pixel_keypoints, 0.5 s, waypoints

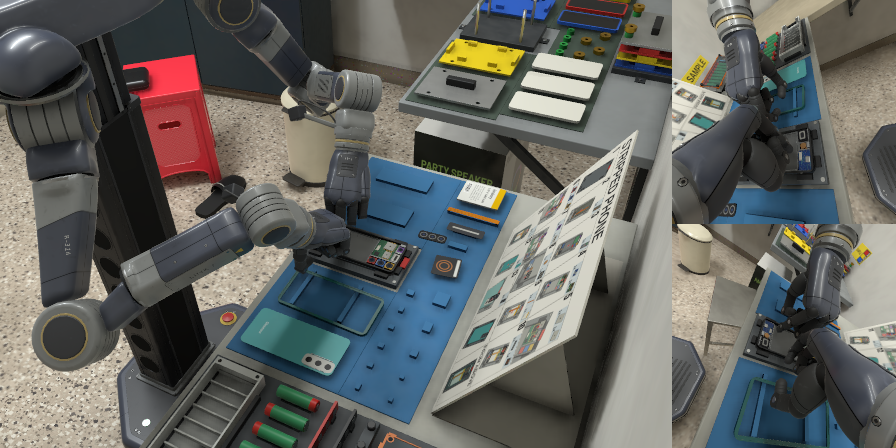R -31 59 1110, 3 69 72, 63 -57 53, 13, tips 17 27 106, 17 67 108, 6 44 74, -10 41 65, -22 39 59. L -1 1 1170, -5 76 65, 12 -64 76, 0, tips 21 -44 80, 18 -48 125, 6 -43 74, -10 -40 66, -22 -39 60. Base. Camera 834, -5 -74 -67

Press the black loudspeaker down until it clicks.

R476511453471593459488573459t500500500i499500501m500500500r500499501l501500499 L488430489486506490485517489t500500499i499499500m500500500r500500500l500500500 B499500500
